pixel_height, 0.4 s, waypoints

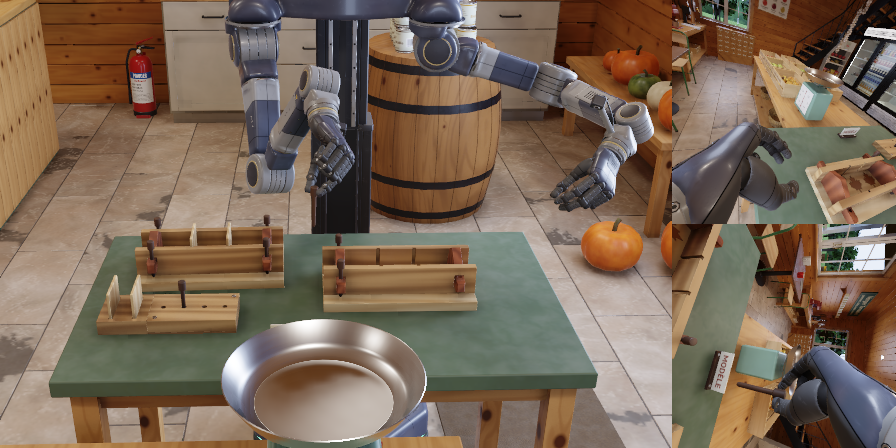R -34 624 1454, -48 64 -60, 79 1 -61, 3, tips 15 34 125, 15 59 126, 7 44 66, -10 41 60, -21 41 54. L 454 683 1550, -78 62 -2, -3 -1 100, 31, tips 15 -24 125, 24 -69 125, 6 -70 125, -10 -40 66, -21 -40 59. Base. Camera 895, 0 43 90, 100 0 0

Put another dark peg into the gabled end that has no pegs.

R391192255500479499497t500508498i501491498m500500500r500500500l500499501 L559196211500500500501t500500500i500500500m501499500r500500500l500500500 B500500500
